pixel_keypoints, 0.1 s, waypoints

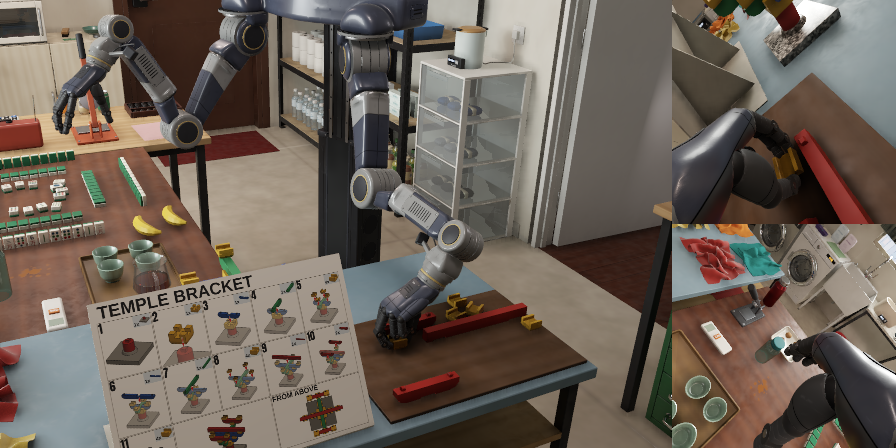R -594 -239 1723, -1 91 42, -68 30 -67, 96, tips 15 -12 123, 21 106 124, 4 106 125, -13 107 122, -28 104 102. L 122 229 1438, -2 91 42, 93 -13 33, 25, tips 15 -27 124, 24 -67 125, 7 -67 125, -10 -40 61, -21 -40 55. Base. Camera 837, 1 -91 -42

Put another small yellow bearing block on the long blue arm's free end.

R245275500274342500230357500 L562591499567665498553670501t501484496i499509498m500508497r500499497l500500498 B500500500
